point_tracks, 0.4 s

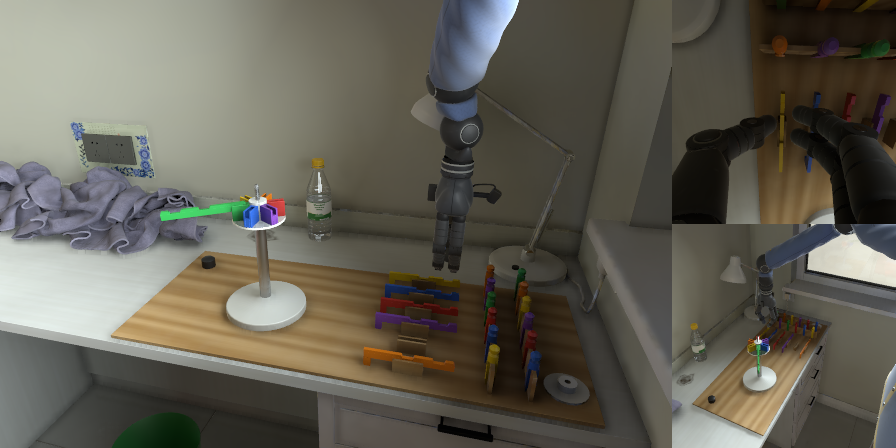R 228 69 968, 0 91 41, -29 39 -87, 17, tips 0 -20 176, 15 19 178, -15 19 178. Base. Camera 558, -1 -91 -41
0: (452.4, 201.9, 0.919)
1: (447.3, 252.7, 0.984)
2: (445.7, 260.8, 0.952)
3: (0.000, -0.020, 0.176)
4: (0.015, 0.019, 0.178)
5: (-0.015, 0.019, 0.178)
base: (0.000, 0.000, 0.000)

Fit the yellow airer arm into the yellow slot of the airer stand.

0: (454.3, 213.5, 0.930)
1: (449.3, 262.5, 0.996)
2: (448.4, 271.0, 0.964)
